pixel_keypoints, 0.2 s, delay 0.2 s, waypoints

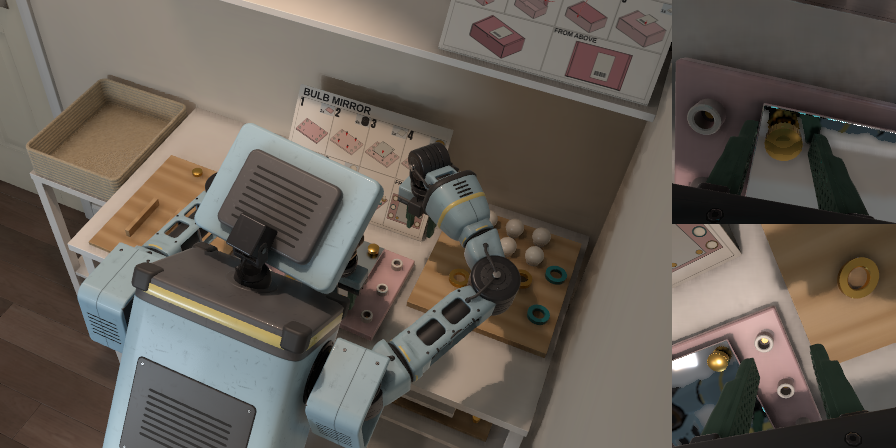R 198 7 1769, -1 68 74, 82 43 -38, 43. L 10 175 1754, -2 67 74, -89 -35 30, 43. Base. Camera 1470, 2 -68 -74

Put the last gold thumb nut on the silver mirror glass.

R588449500 L493529495480574494505584497 B500500500
